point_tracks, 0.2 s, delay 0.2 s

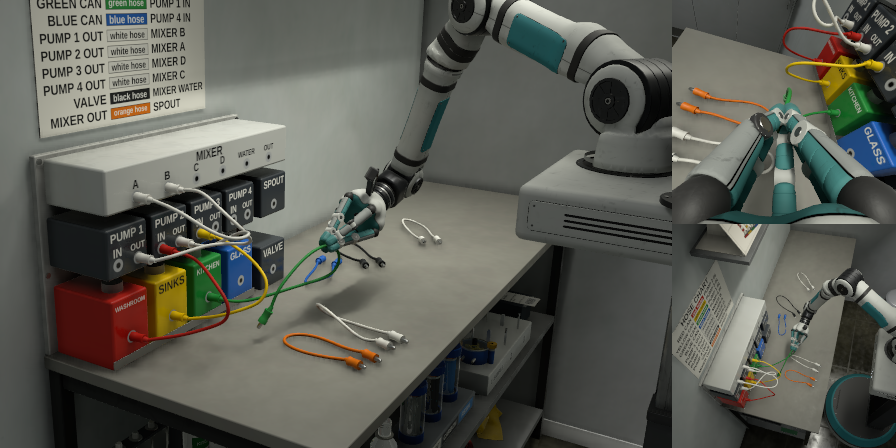R -11 33 1512, -61 53 -59, -54 28 80, 2, tips 0 -7 150, 8 -2 151, 4 8 151, -6 10 152, -10 -5 152. Base. Camera 641, 3 -96 -29
0: (365.6, 208.0, 1.583)
1: (332.3, 238.4, 1.503)
2: (326.2, 241.4, 1.521)
3: (0.000, -0.007, 0.150)
4: (0.008, -0.002, 0.151)
5: (0.004, 0.008, 0.151)
6: (-0.006, 0.010, 0.152)
7: (-0.010, -0.005, 0.152)
base: (0.000, 0.000, 0.000)

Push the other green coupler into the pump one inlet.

0: (365.4, 203.9, 1.581)
1: (331.2, 232.9, 1.500)
2: (322.7, 237.6, 1.527)
3: (0.000, 0.011, 0.139)
4: (-0.016, 0.006, 0.137)
5: (-0.010, -0.014, 0.138)
6: (0.009, -0.013, 0.138)
7: (0.016, 0.006, 0.137)
